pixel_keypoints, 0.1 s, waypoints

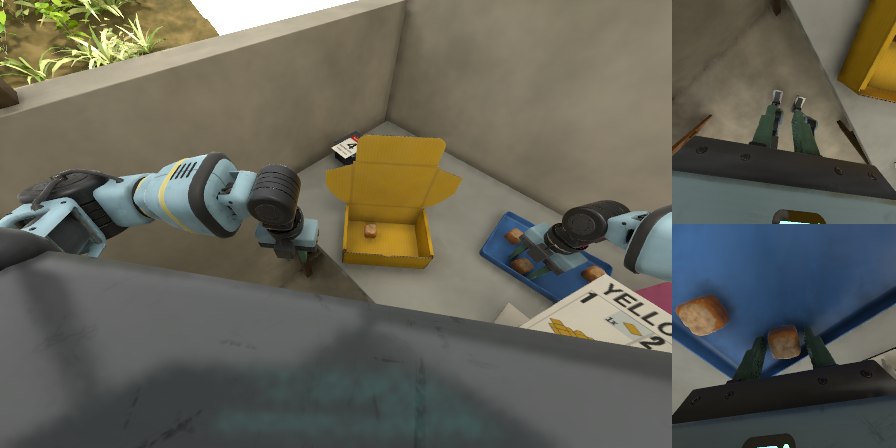R 508 112 609, 1 57 82, 37 76 -53, 52. L -91 73 515, 0 56 83, 99 8 -6, 24. Base. Camera 590, 0 -56 -83

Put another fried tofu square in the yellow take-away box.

R720526500677547492692572508 L450504497469547500450544499 B500500500
